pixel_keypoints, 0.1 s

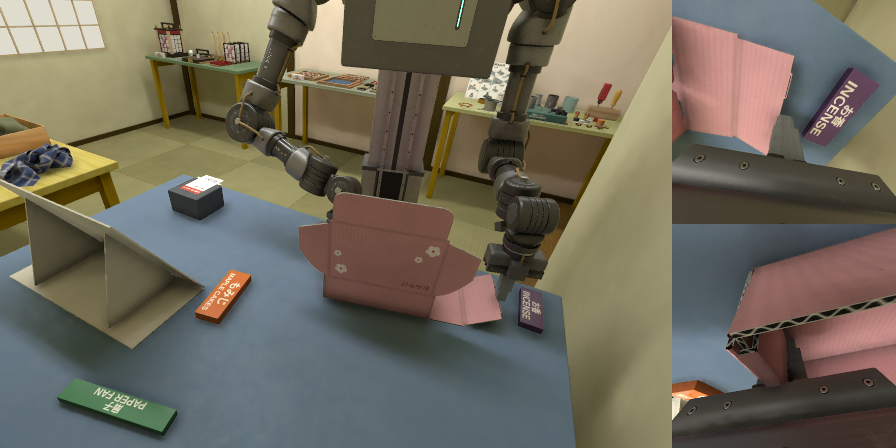R -10 122 847, -15 97 17, 97 18 -16, 10. L 379 162 771, -4 86 51, 98 14 -17, 0. Base. Camera 586, 6 -83 -55

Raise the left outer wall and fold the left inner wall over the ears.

R501510513490577507499579509 L673531490663596491650593492 B500500500
